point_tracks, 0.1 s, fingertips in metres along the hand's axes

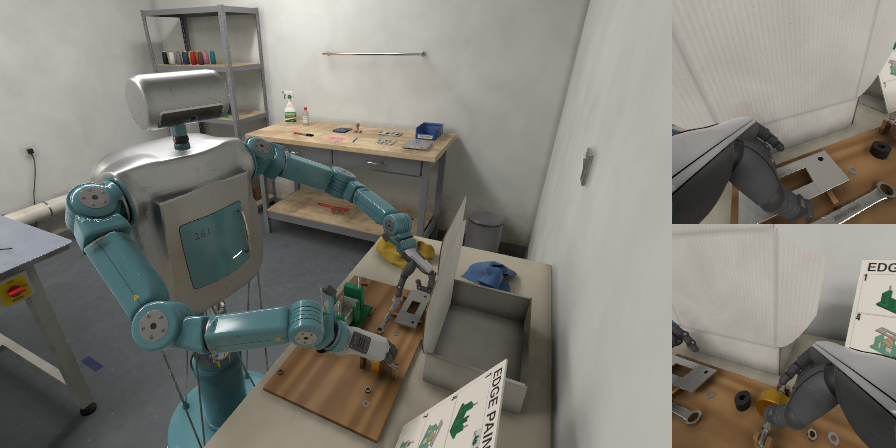R 98 287 843, 30 46 84, 89 19 -42, 22, tips 15 21 125, 15 72 125, 6 44 74. L 224 207 1053, -25 97 -8, -89 -19 42, 53, tips 15 -1 125, 15 -93 126, 6 -44 74. Base. Camera 721, -2 -89 -45
0: (366.4, 339.4, 0.743)
1: (369.8, 346.6, 0.852)
2: (387.0, 352.8, 0.835)
3 thumb: (0.015, 0.021, 0.125)
4 index: (0.015, 0.072, 0.125)
5 middle: (0.006, 0.044, 0.074)
10: (424.1, 255.0, 1.062)
11: (401.9, 292.8, 1.068)
12: (427.1, 299.9, 1.037)
13 thumb: (0.015, -0.001, 0.125)
14 index: (0.015, -0.093, 0.126)
15 middle: (0.006, -0.044, 0.074)
base: (0.000, 0.000, 0.000)

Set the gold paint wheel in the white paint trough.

0: (366.0, 344.4, 0.749)
1: (369.6, 351.0, 0.858)
2: (386.5, 357.1, 0.841)
10: (424.0, 254.9, 1.062)
11: (401.9, 292.7, 1.067)
12: (427.1, 299.8, 1.037)
13 thumb: (0.015, 0.000, 0.125)
